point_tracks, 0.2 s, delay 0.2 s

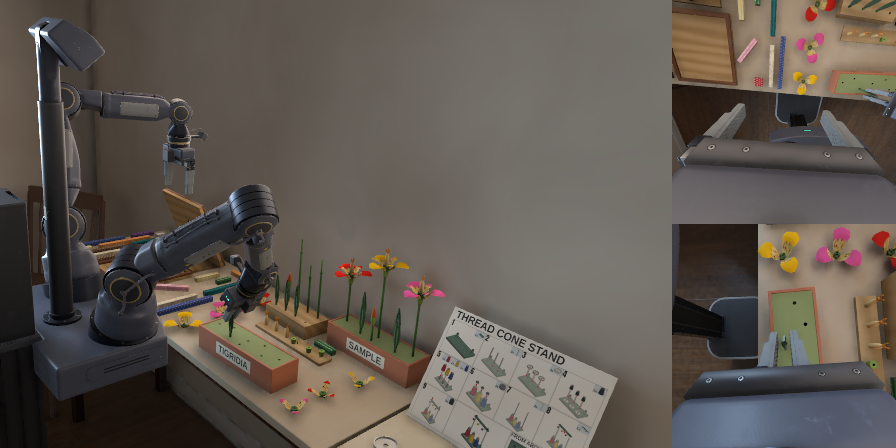R -293 254 1735, -46 65 60, 68 -17 71, 16. L -477 -117 1894, -8 95 30, 69 27 -67, 110. Base. Camera 925, 8 -95 -30
0: (245.5, 289.1, 1.662)
1: (224.1, 316.3, 1.722)
2: (234.6, 312.7, 1.747)
10: (177.9, 145.2, 1.858)
11: (189.0, 189.4, 1.851)
12: (166.8, 179.5, 1.938)
base: (0.000, 0.000, 0.000)

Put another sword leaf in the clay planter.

0: (247.0, 287.3, 1.657)
1: (225.5, 314.6, 1.716)
2: (236.0, 311.0, 1.742)
10: (177.8, 145.2, 1.858)
11: (189.0, 189.3, 1.851)
12: (166.7, 179.5, 1.938)
